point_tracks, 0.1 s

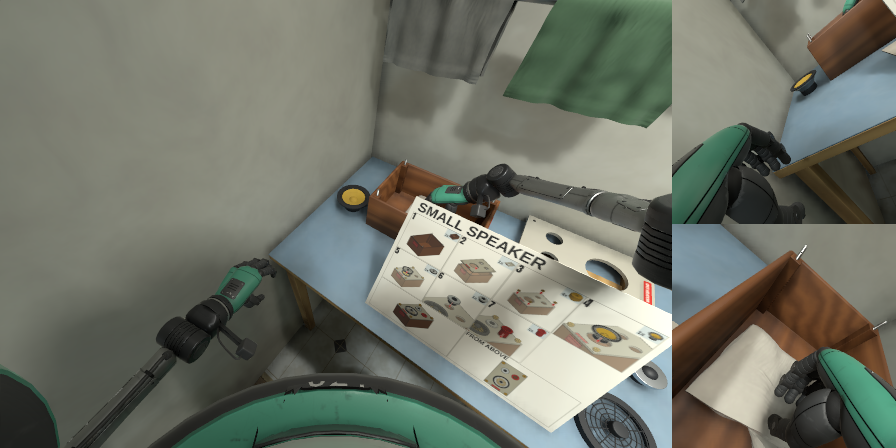R 296 -15 756, 1 63 78, -80 -46 38, 20, tips 15 30 124, 21 64 125, 4 64 125, -12 65 122, -28 67 109. L -175 153 623, 15 26 95, -35 92 -20, 45, tips 15 -17 124, 21 -77 126, 4 -77 125, -12 -77 121, -27 -79 109. Base. Head 0 50. Camera 627, -1 -62 -79
0: (446.3, 189.1, 0.663)
1: (439.4, 221.2, 0.748)
2: (426.8, 215.3, 0.764)
3: (0.015, 0.030, 0.124)
4: (0.021, 0.064, 0.125)
5: (0.004, 0.064, 0.125)
6: (-0.012, 0.065, 0.122)
7: (-0.028, 0.067, 0.109)
10: (239.7, 282.9, 0.509)
11: (259.2, 297.3, 0.617)
12: (269.8, 271.9, 0.629)
13: (0.015, -0.017, 0.124)
14: (0.021, -0.077, 0.126)
15: (0.004, -0.077, 0.125)
16: (-0.012, -0.077, 0.121)
17: (-0.027, -0.079, 0.109)
base: (0.000, 0.000, 0.000)
head: (-0.002, 0.872)

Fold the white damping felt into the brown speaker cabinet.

0: (446.8, 189.7, 0.662)
1: (439.9, 221.7, 0.748)
2: (427.2, 215.7, 0.763)
3: (0.015, 0.029, 0.124)
4: (0.021, 0.065, 0.125)
10: (239.8, 282.8, 0.509)
11: (259.3, 297.2, 0.617)
12: (269.8, 271.9, 0.630)
13: (0.015, -0.016, 0.124)
15: (0.004, -0.078, 0.125)
